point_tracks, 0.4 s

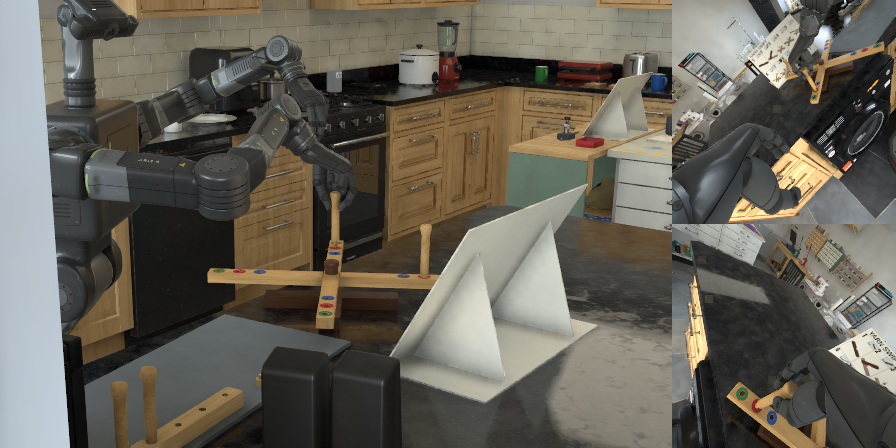R -2 -44 1982, 5 96 26, 100 -7 5, 8, tips 15 35 124, 24 56 125, 6 59 125, -10 43 56, -22 42 51. L -75 -216 2293, -1 97 25, -64 -19 74, 49, tips 15 -15 124, 24 -79 125, 7 -79 126, -10 -40 66, -21 -39 59. Camera 625, 1 -97 -25
0: (330.7, 146.0, 1.950)
1: (327.3, 202.6, 1.981)
2: (340.4, 201.7, 1.982)
3: (0.015, 0.035, 0.124)
4: (0.024, 0.056, 0.125)
5: (0.006, 0.059, 0.125)
6: (-0.010, 0.043, 0.056)
7: (-0.022, 0.042, 0.051)
10: (304.3, 84.8, 2.263)
11: (295.7, 132.5, 2.319)
12: (313.3, 136.1, 2.267)
13: (0.015, -0.015, 0.124)
14: (0.024, -0.079, 0.125)
15: (0.007, -0.079, 0.126)
16: (-0.010, -0.040, 0.066)
17: (-0.021, -0.039, 0.059)

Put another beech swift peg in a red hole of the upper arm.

0: (330.6, 151.1, 1.953)
1: (329.1, 207.5, 1.984)
2: (338.5, 206.8, 1.985)
3: (0.014, 0.042, 0.121)
4: (0.023, 0.055, 0.124)
5: (0.005, 0.052, 0.122)
6: (-0.010, 0.043, 0.055)
7: (-0.021, 0.042, 0.051)
10: (304.3, 84.8, 2.264)
11: (295.6, 132.5, 2.319)
12: (313.3, 136.1, 2.267)
13: (0.015, -0.014, 0.124)
